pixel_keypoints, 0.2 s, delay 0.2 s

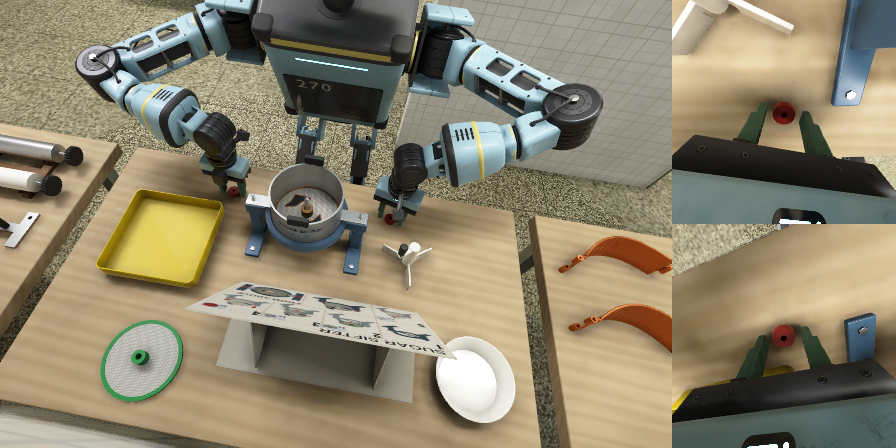R -281 -94 950, -6 51 86, 96 25 -8, 46. L 147 -19 934, -6 53 85, -90 -40 18, 46. Base. Camera 803, 6 -52 -85

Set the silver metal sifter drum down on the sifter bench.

R370381426379423444395445413 L567412412542451422565469420 B500500500
